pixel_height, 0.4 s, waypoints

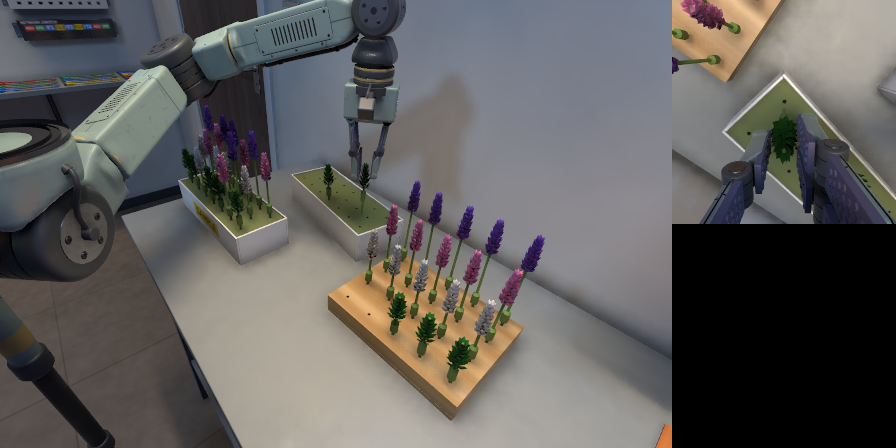R 61 265 573, -1 100 0, -98 -1 20, 20. Base. Camera 461, 1 56 83, 100 -2 0

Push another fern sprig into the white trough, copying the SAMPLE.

R364175180500500500496
